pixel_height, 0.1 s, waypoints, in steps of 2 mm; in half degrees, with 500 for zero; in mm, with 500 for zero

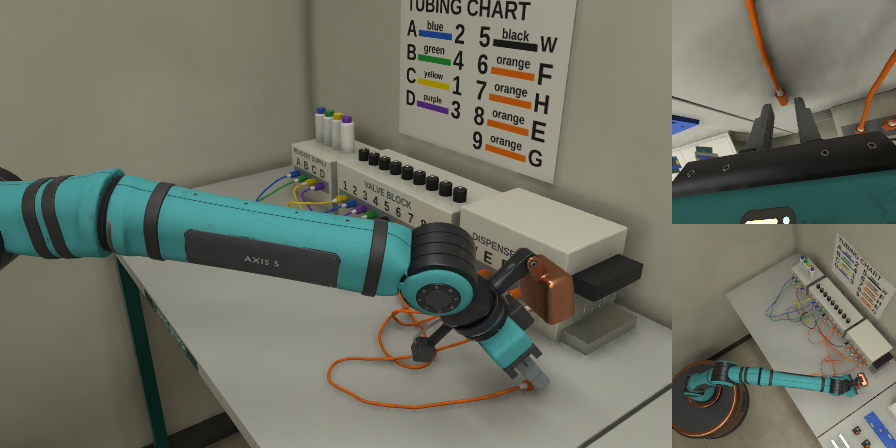R 238 504 624, 59 79 16, -27 1 96, 27. Camera 1384, -1 42 91, 100 3 0

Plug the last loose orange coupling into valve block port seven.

R530378433500499500473
